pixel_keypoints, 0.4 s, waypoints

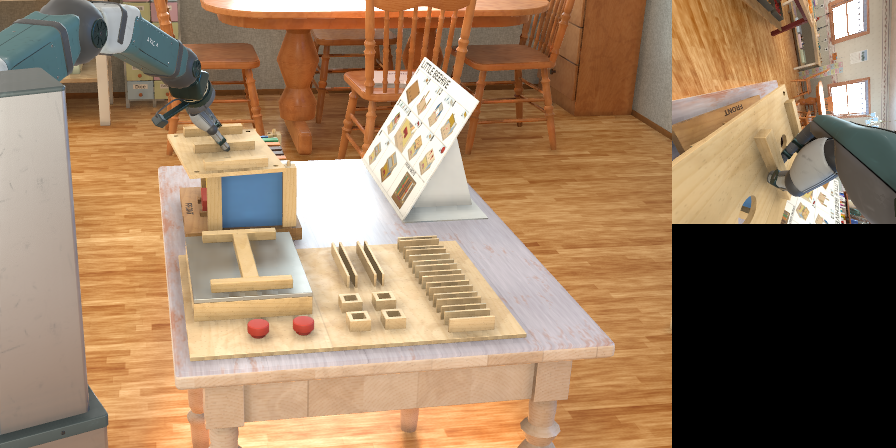R -222 -159 2002, 51 72 47, -32 -35 88, 5, tips 16 33 124, 16 60 125, 7 45 62. Base. Camera 804, 2 -93 -37

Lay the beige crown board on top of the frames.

R353306500388380502386376499t502515495i503484494m500500500 B602496447
